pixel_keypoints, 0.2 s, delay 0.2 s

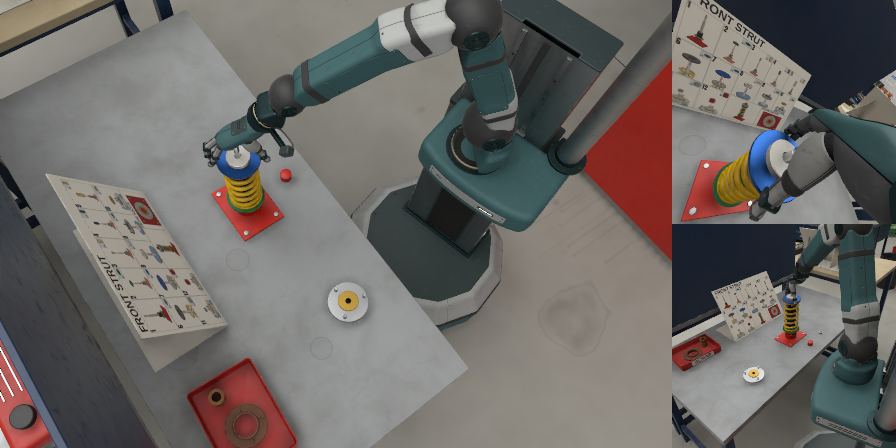R -212 -141 1262, -5 39 92, -100 5 -8, 96, tips 15 -13 123, 22 107 124, 4 106 125. Base. Camera 1372, 6 -39 -92

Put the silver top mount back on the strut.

R395342465429388468375391467t500501500i500499500m500500500 B500500500
